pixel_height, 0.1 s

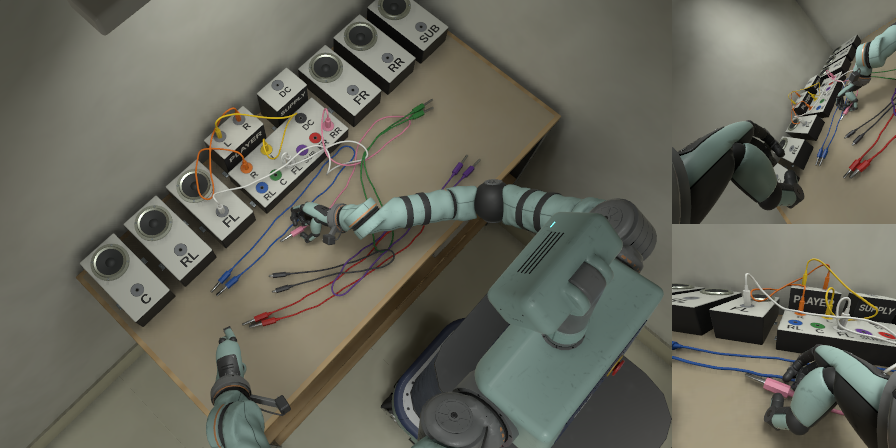R -92 1419 491, -52 79 -34, -54 0 84, 10, tips 15 23 90, 14 55 92, 5 36 62. L -187 1190 179, -8 97 25, 29 26 -92, 12, tips 14 -22 90, 14 -57 91, 5 -37 62. Base. Camera 1421, 0 94 34, 100 0 0

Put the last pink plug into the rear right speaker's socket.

R297230002500500500498t500502500i500497500m500500500 L234351230500500500501t500500500i500500500m500500500 B500500500
